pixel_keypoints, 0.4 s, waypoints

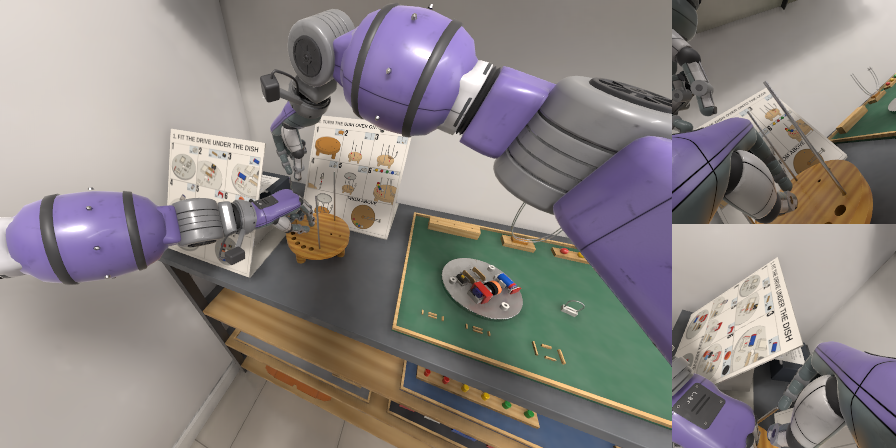R -89 -109 460, 2 80 60, -63 -46 63, 8, tips 15 31 124, 15 63 125, 7 43 74, -10 40 66. L -66 3 520, 44 40 80, -63 78 -5, 0, tips 15 -38 124, 16 -55 125, 6 -43 74, -10 -40 66. Base. Head 0 39. Camera 426, 0 -78 -63

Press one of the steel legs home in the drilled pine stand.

R447324499461425495453417503t500500500i500500500m500500500r500500500 L437466506467509505475495505t500500500i500500500m500500500r500500500 E500500
